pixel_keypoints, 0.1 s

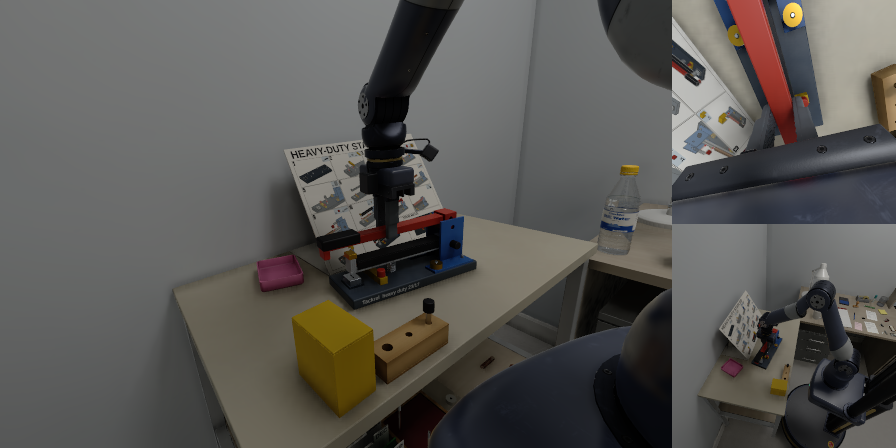R 96 10 596, 8 94 32, 42 26 -87, 24. Camera 318, -8 -95 -31

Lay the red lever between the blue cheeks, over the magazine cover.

R547422507547513489553517524
